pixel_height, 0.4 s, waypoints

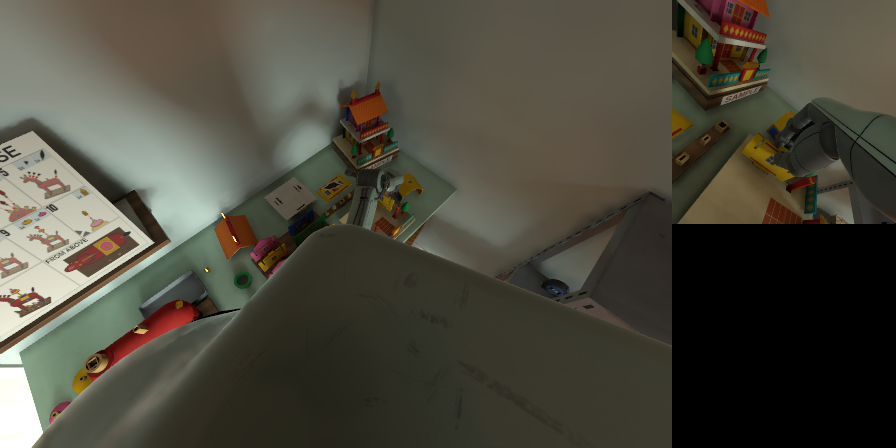R 185 806 589, 6 100 7, 68 -9 73, 0, tips 20 47 148, 30 65 150, 9 64 150, -13 51 67. Base. Head -66 61. Camera 909, 0 87 49, 100 0 0

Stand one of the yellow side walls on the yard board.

R382193093500500500501t500513496i499494498m499493496r500499501
